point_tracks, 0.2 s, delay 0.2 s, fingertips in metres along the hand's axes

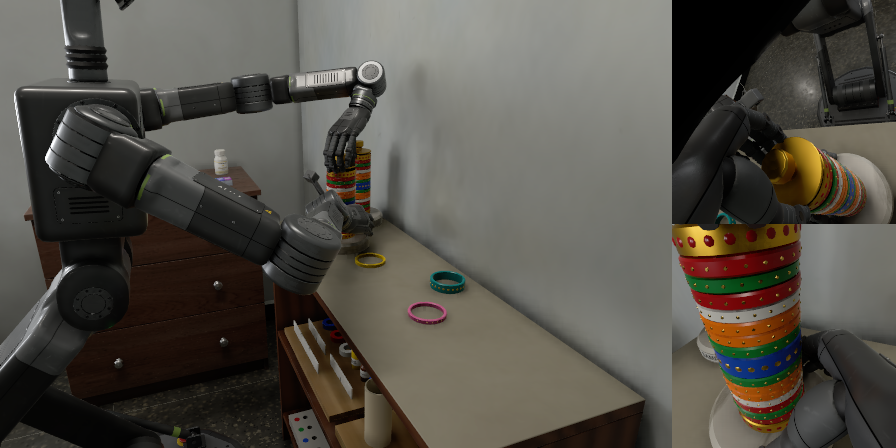R 17 15 1237, -24 45 86, 86 -32 41, 96, tips 18 -11 122, 21 105 124, 4 105 125, -12 104 122, -28 102 104. L 15 -146 1195, 1 94 33, 61 -27 75, 63, tips 14 -9 124, 21 -87 125, 3 -86 125, -12 -80 122, -27 -82 109. Base. Camera 475, -1 -94 -34
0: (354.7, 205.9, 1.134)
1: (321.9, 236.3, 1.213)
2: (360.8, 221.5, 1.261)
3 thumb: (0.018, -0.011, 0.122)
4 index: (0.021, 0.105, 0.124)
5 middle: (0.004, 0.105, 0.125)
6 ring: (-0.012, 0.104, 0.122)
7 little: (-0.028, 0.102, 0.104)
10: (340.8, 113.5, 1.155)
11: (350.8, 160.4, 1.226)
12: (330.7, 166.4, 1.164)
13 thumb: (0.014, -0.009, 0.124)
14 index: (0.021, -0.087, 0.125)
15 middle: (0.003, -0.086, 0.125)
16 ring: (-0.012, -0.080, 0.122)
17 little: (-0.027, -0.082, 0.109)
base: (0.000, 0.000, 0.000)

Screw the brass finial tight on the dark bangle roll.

0: (354.9, 207.7, 1.135)
1: (323.9, 237.4, 1.216)
2: (359.0, 224.1, 1.259)
3 thumb: (0.012, -0.005, 0.123)
6 ring: (-0.014, 0.099, 0.123)
7 little: (-0.028, 0.103, 0.103)
10: (340.6, 112.6, 1.156)
11: (351.1, 159.4, 1.228)
12: (329.9, 165.6, 1.163)
13 thumb: (0.014, -0.007, 0.125)
14 index: (0.021, -0.090, 0.125)
15 middle: (0.003, -0.089, 0.126)
16 ring: (-0.012, -0.082, 0.122)
17 little: (-0.027, -0.085, 0.109)
